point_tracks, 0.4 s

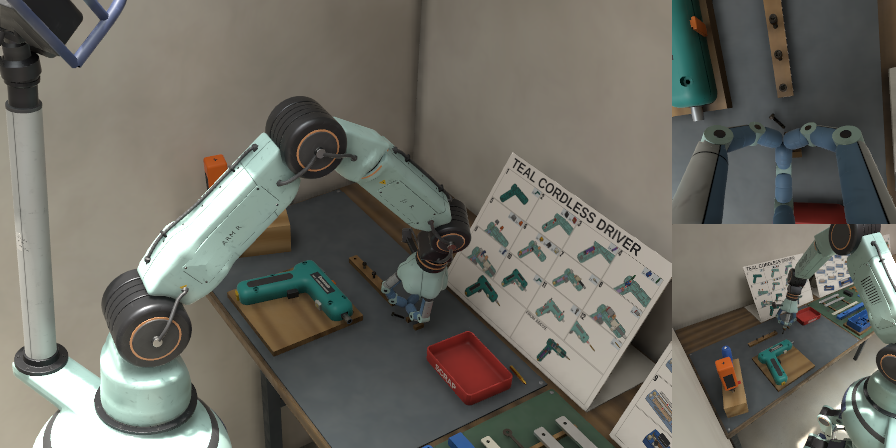R 137 161 1853, -23 63 74, 96 28 6, 2, tips 0 -11 130, 8 4 129, -7 4 129. Base. Camera 1263, 0 -80 -59
0: (424.6, 269.6, 1.764)
1: (400.5, 304.8, 1.852)
2: (411.6, 308.0, 1.853)
3: (0.000, -0.011, 0.130)
4: (0.008, 0.004, 0.129)
5: (-0.007, 0.004, 0.129)
base: (0.000, 0.000, 0.000)

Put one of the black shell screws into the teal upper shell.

0: (428.4, 272.6, 1.775)
1: (393.4, 302.0, 1.860)
2: (405.8, 310.5, 1.860)
3: (0.000, -0.013, 0.132)
4: (0.011, 0.006, 0.132)
5: (-0.011, 0.006, 0.132)
base: (0.000, 0.000, 0.001)
